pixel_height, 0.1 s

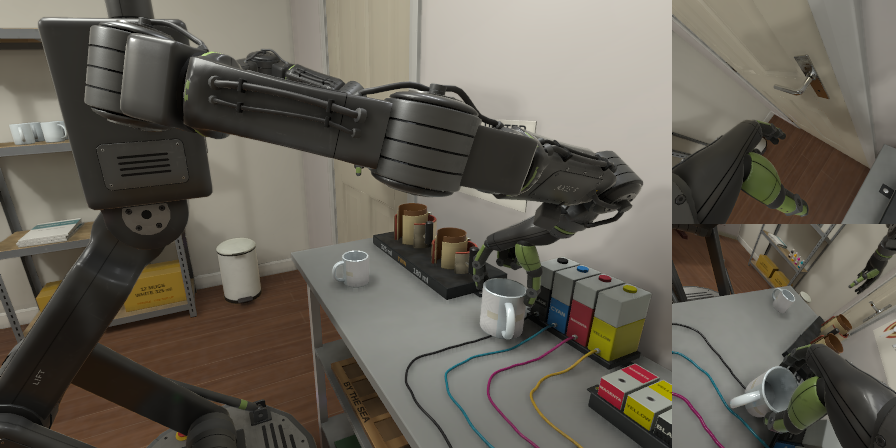R 267 316 548, 0 100 1, -60 -1 80, 64, tips 15 6 125, 24 86 125, 6 84 125, -10 40 66, -21 39 60. L 57 197 1073, -1 100 1, -8 1 -100, 93, tips 15 7 124, 24 -101 125, 6 -101 125, -10 -40 66, -21 -39 59. Base. Camera 394, -2 32 95, 100 5 0

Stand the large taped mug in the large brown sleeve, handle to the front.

R504288077500500500483t500516499i499492500m500495499r500500497l500500498 L358167196500500500501t500501500i500500500m500499500r500500500l501500500 B500500500
